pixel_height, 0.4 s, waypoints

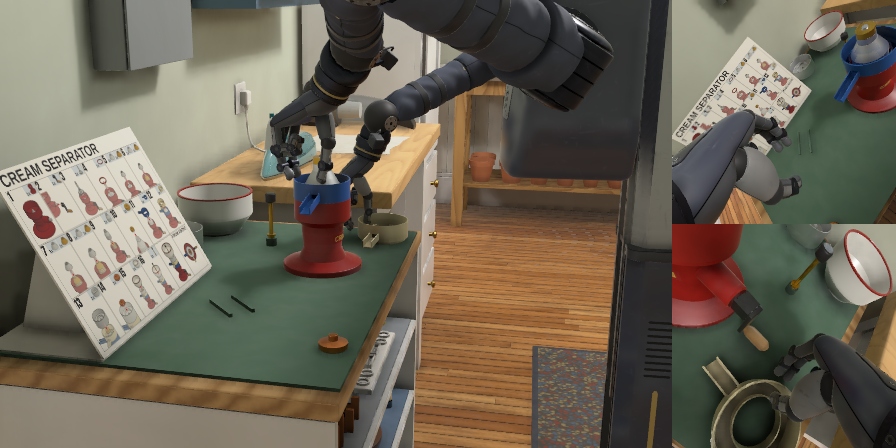R 45 473 1698, 27 96 -1, -96 27 4, 21, tips 15 29 125, 23 65 126, 7 65 125, -10 40 66, -21 39 59. L -45 269 1240, 0 100 0, 79 0 -61, 39, tips 15 -19 124, 23 -74 125, 6 -74 125, -10 -41 66, -21 -40 59. Base. Camera 517, 0 27 96, 100 0 0

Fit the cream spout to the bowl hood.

R357219044500500500487t500507500i500492500m500493500r500500500l501500499 L306171248500500500501t500499500i500500500m500500500r500500500l500500500 B500500500
